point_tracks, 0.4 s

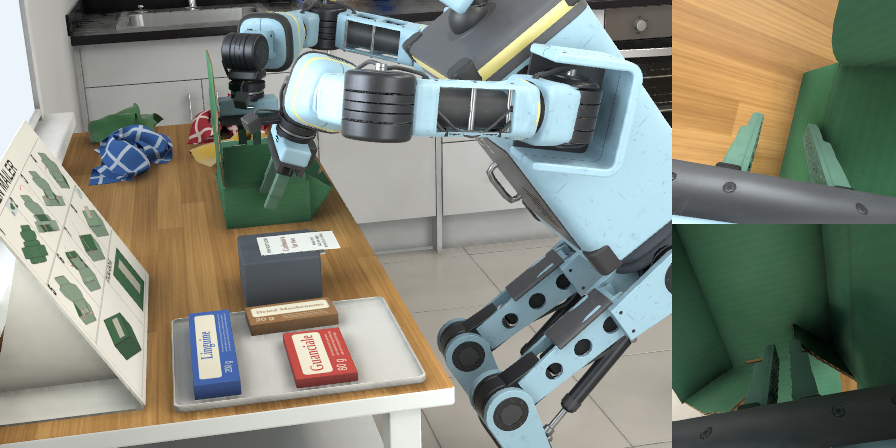R -166 -127 1920, 2 95 32, -98 8 -17, 13. L -114 -50 1698, -36 81 45, -20 -54 82, 43. Base. Camera 570, -5 -94 -33
0: (246.6, 96.9, 1.882)
1: (258.1, 157.3, 1.923)
2: (241.4, 158.5, 1.917)
10: (292.4, 134.1, 1.644)
11: (266.0, 184.4, 1.724)
12: (271.2, 203.2, 1.673)
base: (0.000, 0.000, 0.000)

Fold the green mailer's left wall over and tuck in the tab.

0: (246.2, 101.7, 1.886)
1: (258.6, 161.6, 1.926)
2: (242.1, 163.1, 1.921)
10: (297.7, 150.1, 1.683)
11: (266.8, 208.6, 1.726)
12: (269.9, 215.6, 1.689)
